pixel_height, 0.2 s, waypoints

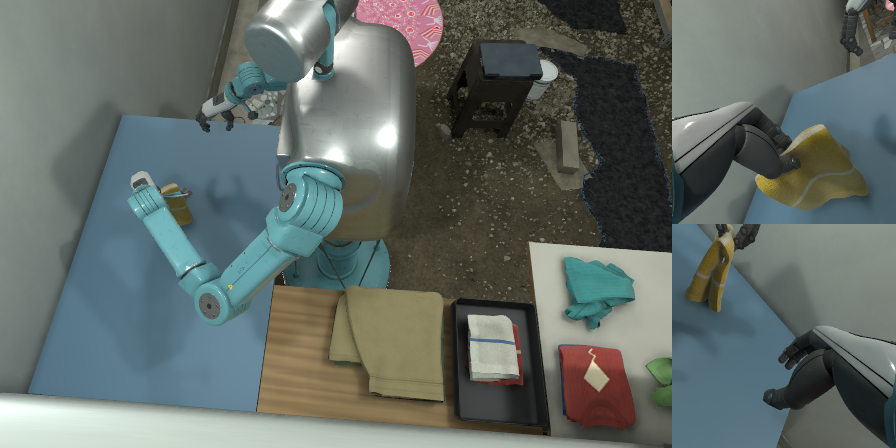R -344 1090 801, -15 99 -2, -98 -15 -12, 46, tips 15 16 124, 21 78 125, 4 77 125. L -479 1049 544, -10 99 12, 61 16 -78, 5, tips 16 -29 125, 22 -49 125, 5 -49 126. Base. Camera 1213, 2 92 40, 100 -2 0

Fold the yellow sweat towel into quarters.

Rt500500500i500500501m500500500 L148187177503500502495t503467487i497521489m500511493
